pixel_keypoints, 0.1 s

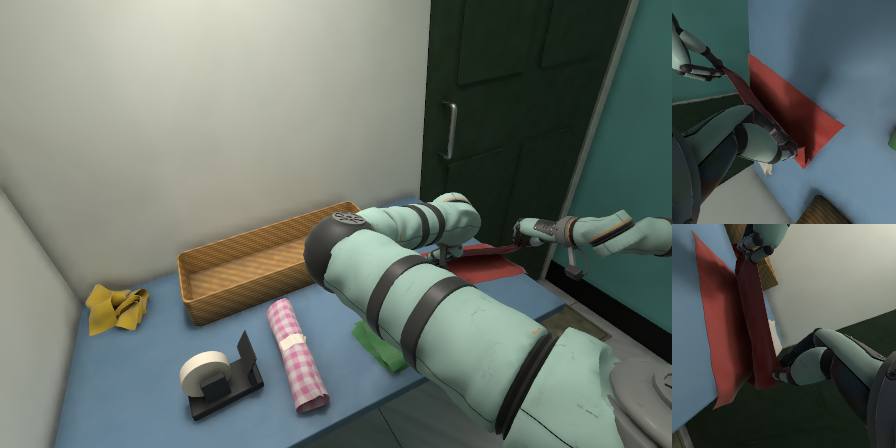R 424 44 818, 5 43 90, -73 -60 33, 0, tips 12 36 104, 17 43 106, 3 37 104. L 213 80 797, -45 40 80, -88 -7 -46, 0, tips 12 -34 105, 18 -38 104, 6 -39 106. Base. Camera 1370, -8 -83 -56

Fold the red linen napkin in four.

R708505498686540500678532499t503522490i499483492m501494497 L634536500589560499596561500t503477490i498513494m498509495 B500500500
